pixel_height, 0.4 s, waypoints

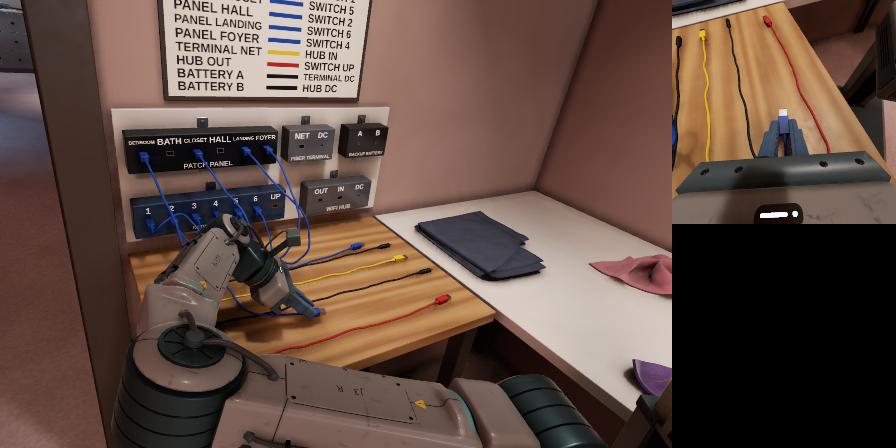R 5 518 660, 68 71 20, 27 0 -96, 14. Base. Camera 555, 5 45 89, 99 -11 0

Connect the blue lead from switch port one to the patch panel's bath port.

R281301066501450500487 B500500500
